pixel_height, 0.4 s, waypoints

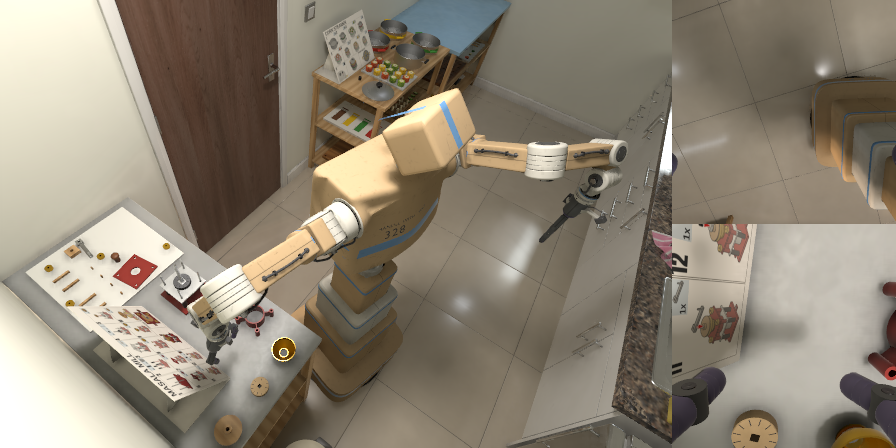R -219 1175 391, 1 100 5, 44 -4 90, 70, tips 0 -44 146, 0 42 147. L 812 902 727, 0 100 0, -76 0 -65, 126, tips 0 75 146, 0 -74 147. Base. Camera 1305, 8 79 60, 99 -10 0

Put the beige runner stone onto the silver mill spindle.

R257382051476518469500t500500500i500500500 L554227402 B500500500
